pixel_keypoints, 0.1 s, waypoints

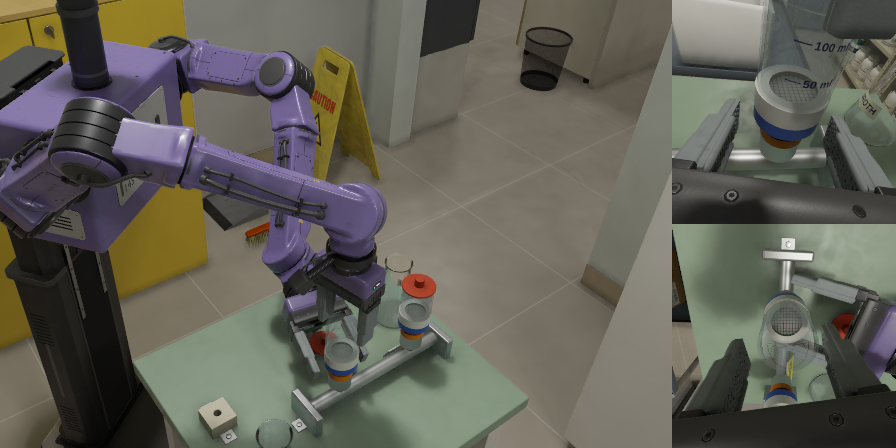R 14 149 1044, -5 79 61, -77 -42 48, 65. L 3 219 1114, 41 78 -47, -89 24 -38, 76. Base. Camera 955, 4 -79 -62

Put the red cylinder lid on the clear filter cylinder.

R516526530536630533484611510 L462563530463663532515638531 B500500500
